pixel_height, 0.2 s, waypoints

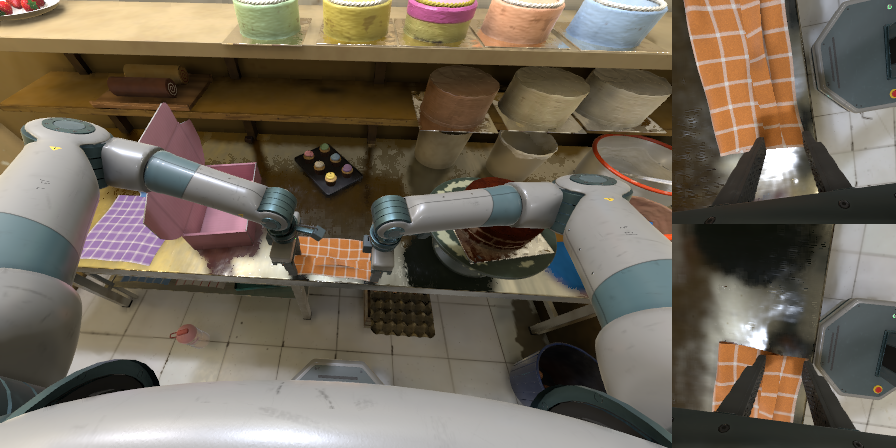R 110 648 306, 1 100 5, -9 5 -99, 52. L -119 648 327, 0 100 4, -9 4 -99, 52. Base. Head 3 54. Camera 673, 0 81 58, 100 0 0

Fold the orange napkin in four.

R373268024495500501500 L294262024495500500500 B500500500
